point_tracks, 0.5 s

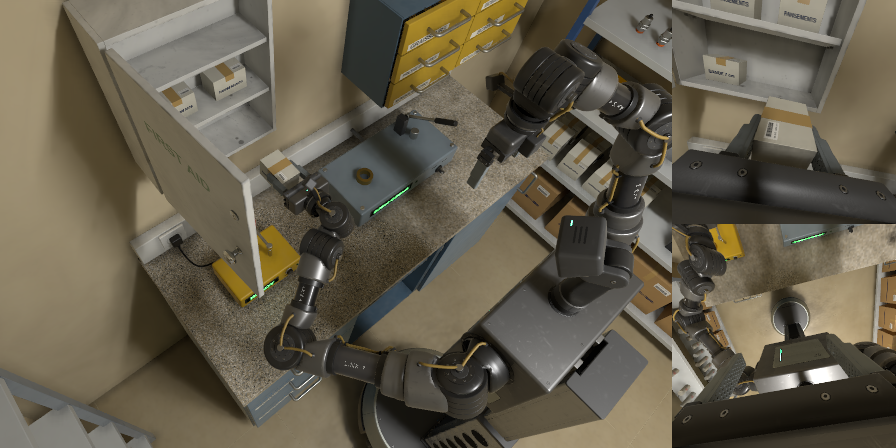R 296 -110 875, -9 49 86, 76 -53 38, 110. L -139 -133 1202, -68 -60 42, 73 -54 42, 59. Camera 1445, 9 -49 -87
0: (521.4, 120.0, 0.772)
1: (471.2, 181.4, 0.851)
2: (515.2, 147.7, 0.900)
10: (311.8, 198.0, 1.151)
11: (292.7, 163.6, 1.219)
12: (268.6, 178.7, 1.186)

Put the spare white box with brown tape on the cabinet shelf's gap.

0: (521.1, 120.4, 0.771)
1: (470.9, 181.8, 0.850)
2: (514.9, 148.0, 0.899)
10: (294.5, 170.0, 1.132)
11: (277.4, 138.4, 1.205)
12: (253.5, 152.1, 1.176)
